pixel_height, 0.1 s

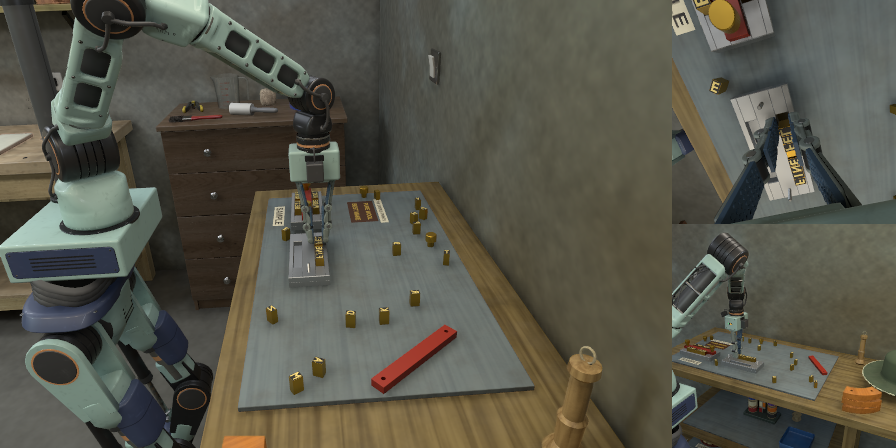R -52 458 904, 0 100 0, 100 0 7, 17. Base. Camera 517, -1 44 90, 100 3 0

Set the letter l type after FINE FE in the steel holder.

R317231057500500500511 B500500500
